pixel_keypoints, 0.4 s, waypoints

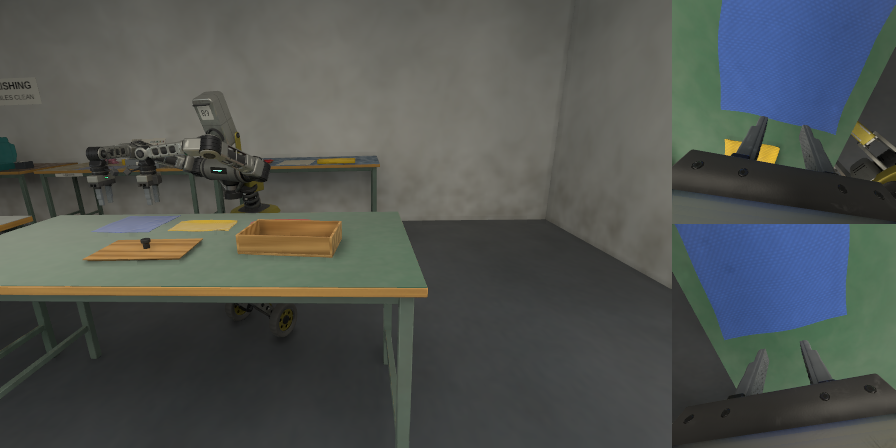R -1027 -102 1615, 2 96 28, -9 28 -95, 45. L -805 -102 1595, 3 96 28, 8 -29 95, 45. Base. Camera 1230, -3 -96 -28

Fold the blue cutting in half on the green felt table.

R273455517283490516274496516 L320454516329491515321497515 B500500500
